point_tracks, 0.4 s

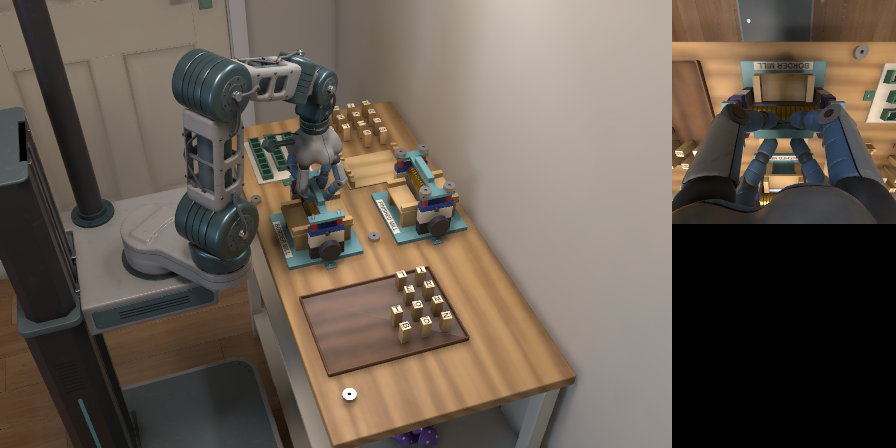R -43 -75 1566, 0 74 68, 46 -60 66, 32, tips 0 -25 156, 25 0 157, 0 26 157, -26 0 157. Base. Camera 1141, 0 -74 -68
0: (314.0, 142.0, 1.485)
1: (309.0, 194.6, 1.549)
2: (320.6, 180.9, 1.583)
3: (0.000, -0.025, 0.156)
4: (0.025, 0.000, 0.157)
5: (0.000, 0.026, 0.157)
6: (-0.026, 0.000, 0.157)
base: (0.000, 0.000, 0.000)

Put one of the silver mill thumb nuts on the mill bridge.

0: (318.2, 131.7, 1.467)
1: (312.6, 185.5, 1.531)
2: (324.9, 171.6, 1.565)
3: (0.000, -0.026, 0.157)
4: (0.024, 0.000, 0.156)
5: (0.000, 0.024, 0.156)
6: (-0.024, 0.000, 0.156)
